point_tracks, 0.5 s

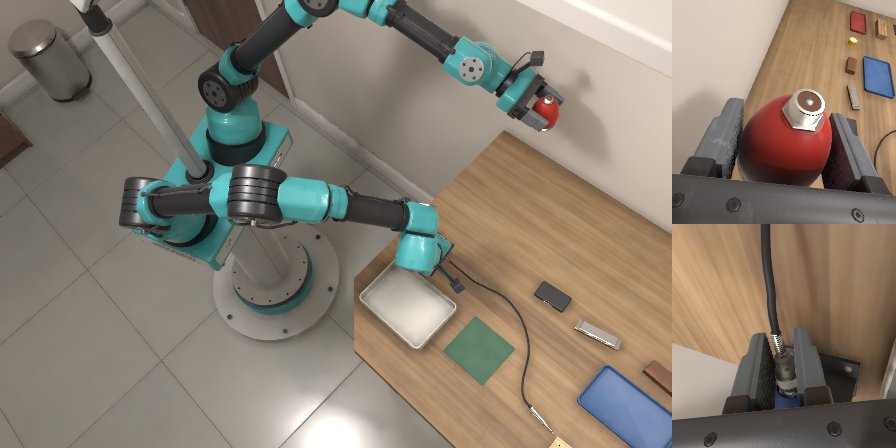R 262 76 1441, 45 6 89, -55 81 22, 18. L 465 -244 1268, 80 60 -6, -59 76 -28, 60. Camera 1396, -16 -46 -87
0: (425.0, 252.6, 1.335)
1: (444.7, 247.3, 1.437)
2: (435.7, 259.4, 1.446)
10: (502.4, 79.7, 1.276)
11: (538.0, 124.6, 1.257)
12: (555.8, 98.9, 1.280)

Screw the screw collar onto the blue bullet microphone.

0: (447.9, 226.8, 1.343)
1: (442.7, 251.1, 1.446)
2: (437.3, 255.8, 1.438)
10: (502.3, 79.5, 1.275)
11: (539.1, 122.8, 1.258)
12: (554.7, 100.3, 1.278)
